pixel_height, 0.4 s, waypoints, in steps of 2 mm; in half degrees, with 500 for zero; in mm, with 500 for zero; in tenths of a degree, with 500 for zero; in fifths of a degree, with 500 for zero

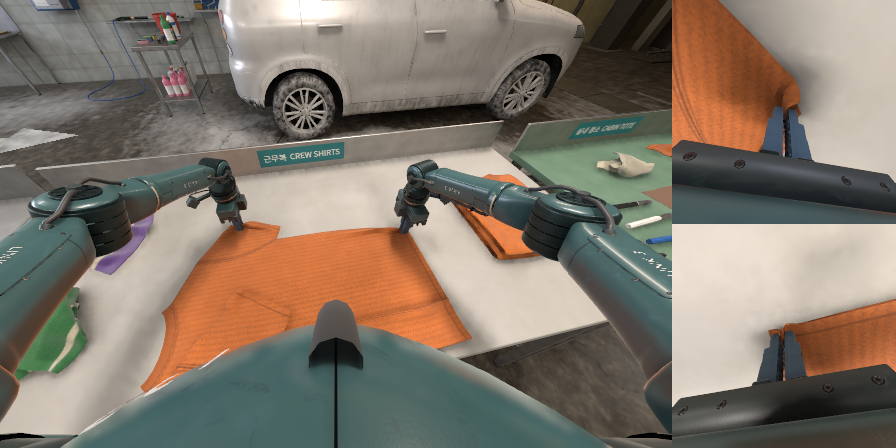R 215 556 483, 0 100 1, 19 1 -98, 5. L -308 556 496, -1 100 1, -19 -1 98, 5. Base. Head 0 48. Camera 1391, 0 74 67, 100 0 0

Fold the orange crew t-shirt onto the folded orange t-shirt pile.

R404227420503500501502 L238223423501500500502 B500500500 E499500
